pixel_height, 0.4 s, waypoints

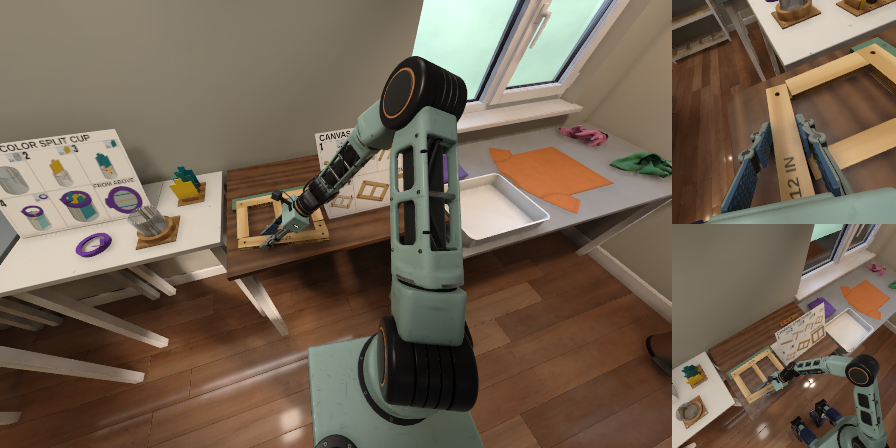R -234 617 446, -72 69 -11, -14 1 99, 40. Base. Camera 643, 0 77 64, 100 0 0

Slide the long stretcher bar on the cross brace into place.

R266239026500495500461 B500500500
